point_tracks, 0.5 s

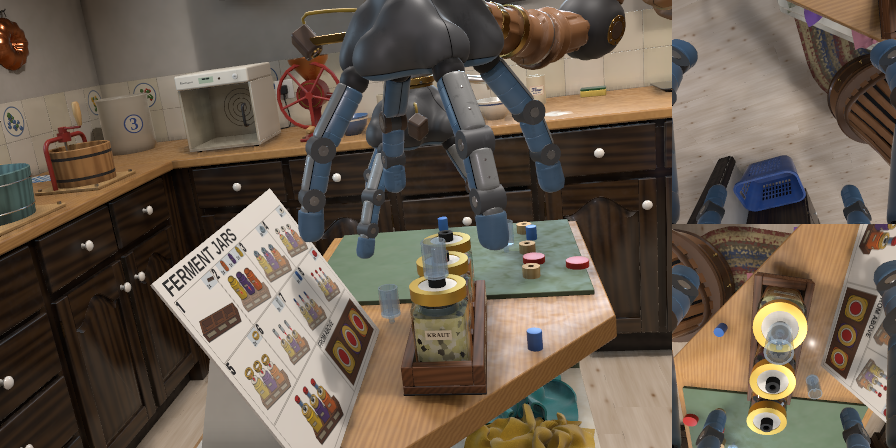R 122 -4 923, 14 95 26, -64 -11 76, 195, tips 0 -108 179, 113 0 179, 0 108 180, -111 0 178. L 85 -23 591, 14 95 26, -24 -23 95, 195, tips 0 110 179, 110 0 179, 0 -110 179, -110 0 179. Base. Camera 491, -14 -95 -26
0: (415.8, 131.9, 0.892)
1: (490.6, 229.7, 0.842)
2: (370.7, 211.9, 1.005)
3: (0.000, -0.108, 0.179)
4: (0.113, 0.000, 0.179)
5: (0.000, 0.108, 0.180)
6: (-0.111, 0.000, 0.178)
10: (418.7, 54.9, 0.559)
11: (394.3, 176.3, 0.693)
12: (490.0, 225.3, 0.489)
13: (0.000, 0.110, 0.179)
14: (0.110, 0.000, 0.179)
15: (0.000, -0.110, 0.179)
16: (-0.110, 0.000, 0.179)
base: (0.000, 0.000, 0.000)

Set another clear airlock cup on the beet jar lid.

0: (418.3, 130.8, 0.902)
1: (487.5, 226.7, 0.857)
2: (377.0, 210.6, 1.009)
3: (0.000, -0.097, 0.179)
4: (0.099, 0.000, 0.178)
5: (0.000, 0.099, 0.179)
6: (-0.098, 0.000, 0.179)
10: (419.2, 54.7, 0.559)
11: (394.6, 176.2, 0.693)
12: (490.3, 225.2, 0.489)
